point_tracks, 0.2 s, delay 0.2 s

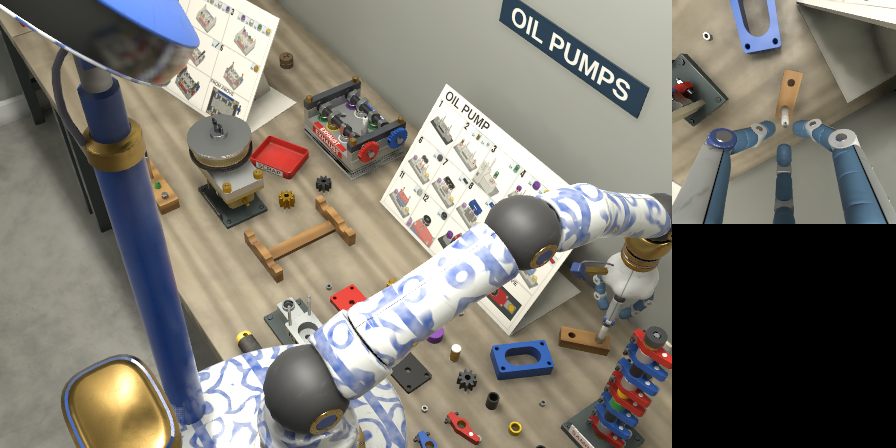R 491 156 1367, -1 67 75, 53 -63 57, 24, tips 0 -20 147, 17 10 147, -17 10 146. Base. Camera 1236, 1 -67 -74
0: (632.2, 269.2, 1.278)
1: (607.7, 319.8, 1.355)
2: (615.7, 302.6, 1.380)
3: (0.000, -0.020, 0.147)
4: (0.017, 0.010, 0.147)
5: (-0.017, 0.010, 0.146)
base: (0.000, 0.000, 0.000)

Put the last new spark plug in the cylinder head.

0: (627.0, 280.3, 1.305)
1: (603.5, 329.3, 1.382)
2: (611.3, 312.4, 1.407)
